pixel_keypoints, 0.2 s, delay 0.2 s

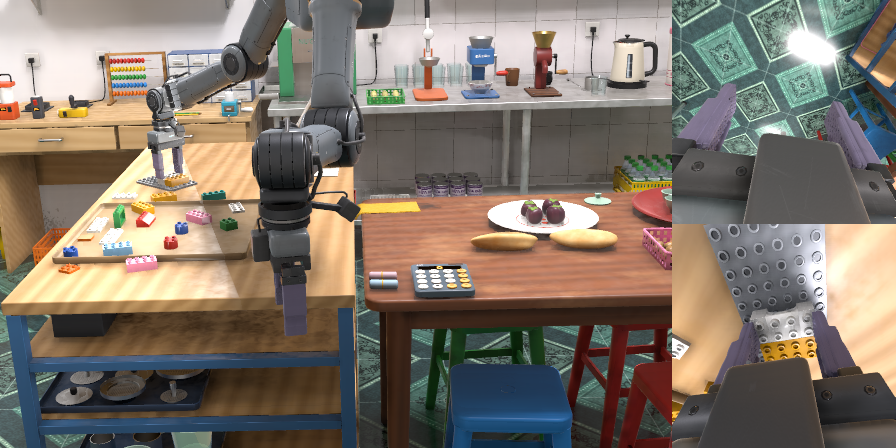R -476 -149 2529, 4 95 31, 66 -26 71, 57. L -61 116 1196, 3 95 31, -18 -30 94, 94. Base. Camera 1527, -3 -95 -31

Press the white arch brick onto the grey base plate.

R330358500321425497346415502 L450500500 B500500500
